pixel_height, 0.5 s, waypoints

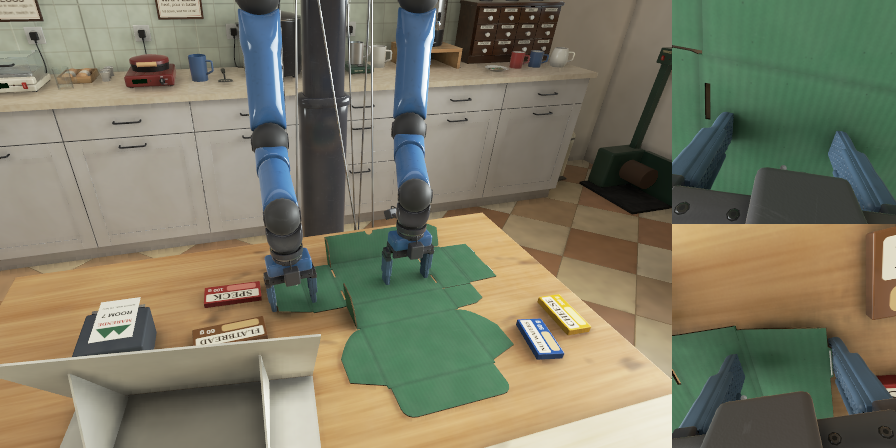R -87 664 749, 6 100 2, -96 6 -28, 82. L 185 668 852, 0 100 -1, -96 0 -28, 93. Base. Camera 683, 1 52 85, 100 -2 0

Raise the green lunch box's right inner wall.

R302284056500500502460 L403278000501501498501
